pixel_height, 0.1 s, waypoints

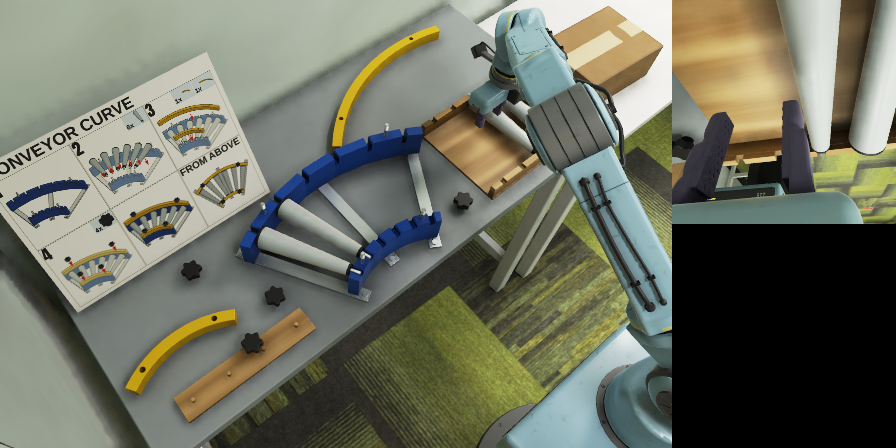R 325 918 822, 0 100 -1, 77 0 64, 41. Base. Camera 993, 0 86 52, 100 0 0

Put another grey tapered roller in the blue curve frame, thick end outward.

R511101071500503500500 B500500500
